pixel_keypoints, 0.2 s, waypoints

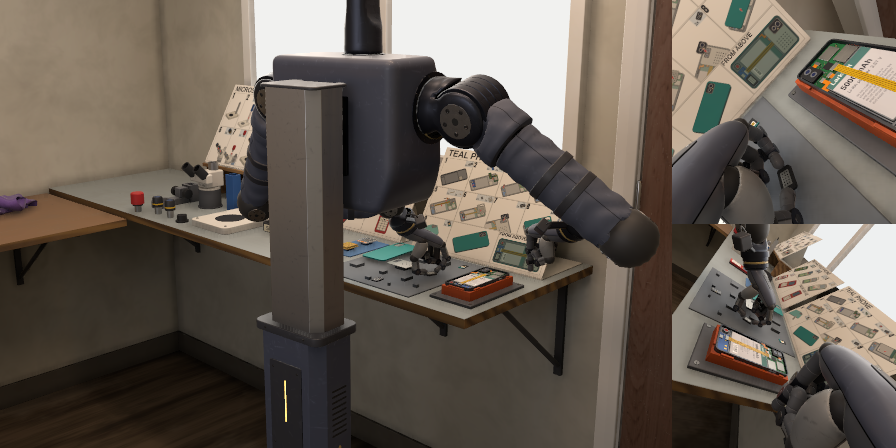R 428 93 1839, -13 84 52, -39 -53 76, 0, tips 21 44 80, 17 48 125, 6 43 74, -10 40 66, -22 39 60. L 231 125 2071, 3 96 27, -87 16 -46, 12, tips 17 -28 106, 17 -65 108, 6 -44 66, -10 -41 59, -22 -40 54. Base. Camera 1479, -1 -97 -25

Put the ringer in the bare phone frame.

R708493500t500500500i500500500m500500500r500500500l500500500 L601498480598570483606570477t500498499i501504498m500500500r500500500l500500500 B500500500
